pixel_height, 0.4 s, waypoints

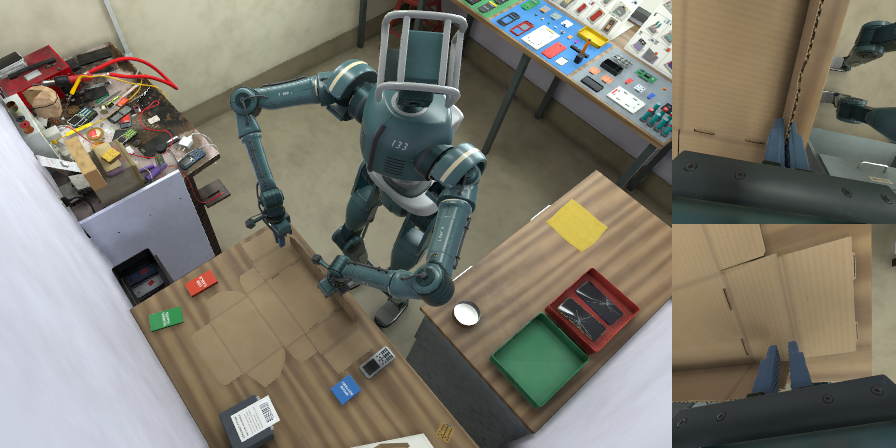R -160 1453 805, 6 98 -18, -60 18 78, 13. L 22 1453 629, -9 99 12, 79 0 61, 2. Base. Camera 1503, 2 86 52, 100 -2 0

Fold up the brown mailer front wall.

R290227052501498494487 L333289048500500499498 B500500500
